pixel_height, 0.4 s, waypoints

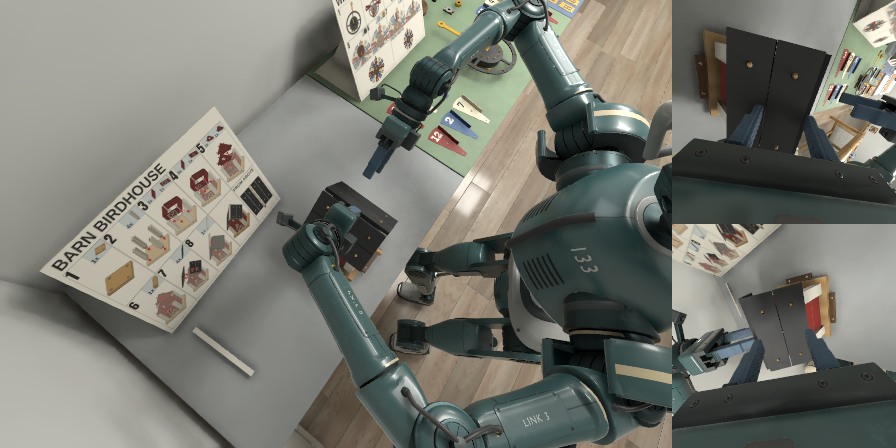R 146 604 377, -37 78 -51, 47 63 62, 58. L 87 636 259, 40 76 52, 46 -65 60, 58. Base. Camera 819, 9 92 37, 99 -10 0

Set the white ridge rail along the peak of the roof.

R373169215500500500500 L344224192
